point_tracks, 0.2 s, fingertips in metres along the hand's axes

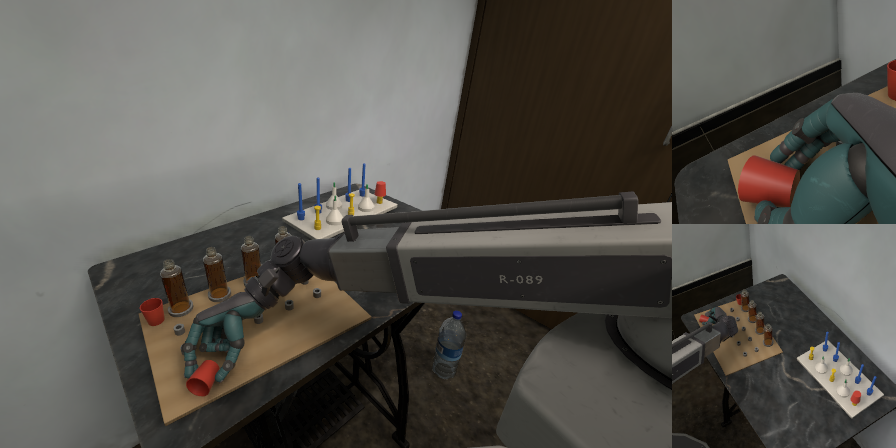R -210 237 543, -12 93 -34, -99 -8 13, 32, tips 15 23 122, 23 71 123, 7 69 123, -8 31 78, -18 32 70. Base. Camera 499, 1 -88 -48
0: (222.4, 295.1, 0.583)
1: (220.1, 372.1, 0.539)
2: (190.0, 367.6, 0.546)
3 thumb: (0.015, 0.023, 0.122)
4 index: (0.023, 0.071, 0.123)
5 middle: (0.007, 0.069, 0.123)
6 ring: (-0.008, 0.031, 0.078)
7 little: (-0.018, 0.032, 0.070)
base: (0.000, 0.000, 0.000)

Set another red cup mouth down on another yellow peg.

0: (222.4, 295.1, 0.583)
1: (217.9, 371.7, 0.540)
2: (192.2, 367.9, 0.546)
3 thumb: (0.015, 0.027, 0.122)
4 index: (0.023, 0.067, 0.123)
5 middle: (0.007, 0.064, 0.123)
7 little: (-0.018, 0.033, 0.071)
